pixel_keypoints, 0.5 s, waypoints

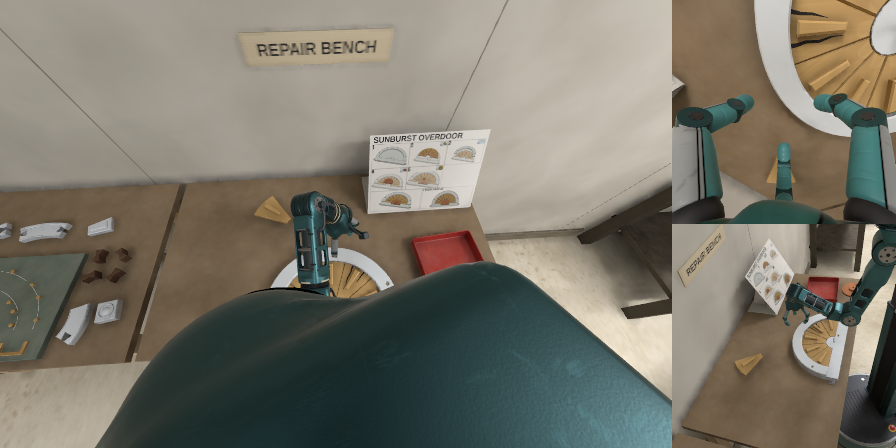R 0 47 788, 0 49 87, -90 38 -22, 80, tips 0 -48 152, 41 24 152, -42 24 152. Base. Head -37 61. Camera 1683, 0 -49 -87

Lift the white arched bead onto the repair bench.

R500510580514524571486543570t500500500i500500500m500500500 B500500500
